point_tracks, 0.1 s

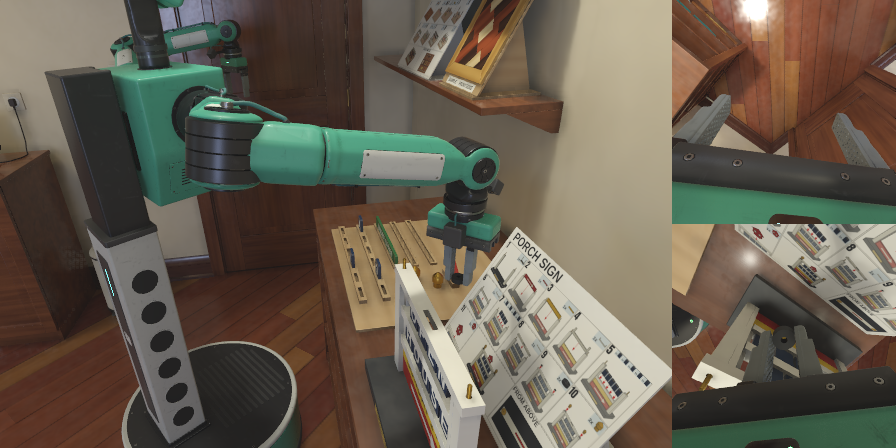R 218 91 788, 5 90 44, 80 23 -56, 23. L -363 -488 1638, 5 90 44, -67 -30 68, 110. Base. Camera 705, -5 -89 -44
0: (463.0, 212.9, 0.735)
1: (446.4, 270.4, 0.800)
2: (469.3, 277.5, 0.776)
10: (232.0, 56.7, 1.585)
11: (228.1, 89.5, 1.682)
12: (246.3, 92.9, 1.594)
base: (0.000, 0.000, 0.000)

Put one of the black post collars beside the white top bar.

0: (466.2, 219.1, 0.680)
1: (454.1, 282.5, 0.739)
2: (465.8, 286.3, 0.727)
10: (232.0, 56.8, 1.585)
11: (228.1, 89.5, 1.682)
12: (246.3, 92.9, 1.594)
